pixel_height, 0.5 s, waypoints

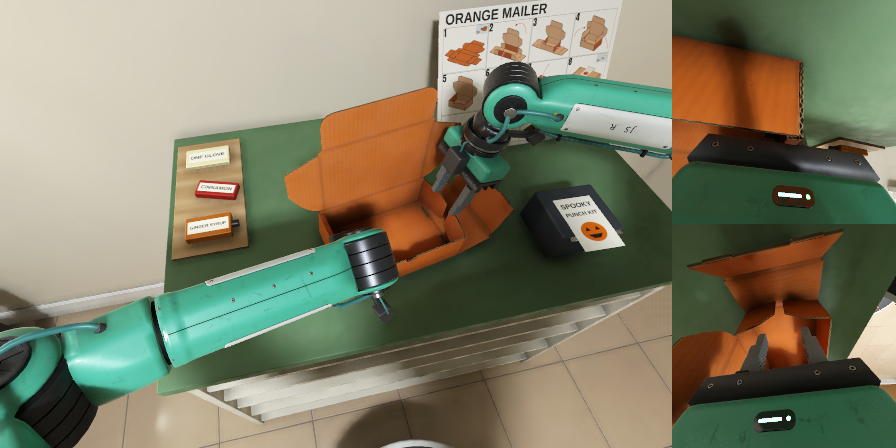R 203 510 406, -18 98 -8, 38 -1 -93, 49. L -3 590 321, -20 85 48, -92 0 -38, 10. Base. Camera 612, -1 83 56, 100 1 0

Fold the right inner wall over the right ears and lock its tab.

R480171144516453505509 L335258018502500501499 B500500500
